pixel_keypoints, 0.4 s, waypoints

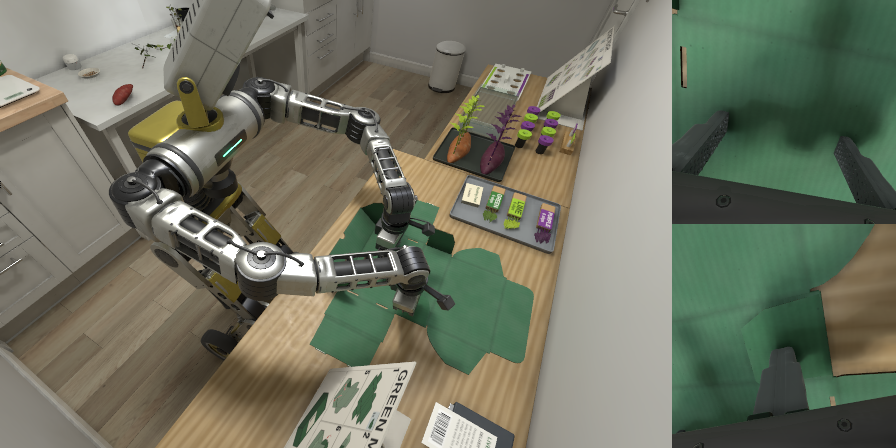R 187 194 846, 18 54 82, -44 79 -42, 0. L 148 84 951, 0 67 75, -50 65 -58, 99. Base. Camera 1552, 1 -66 -75

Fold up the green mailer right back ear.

R578576461579604465575618459 L556506511541571511560523513 B500500500
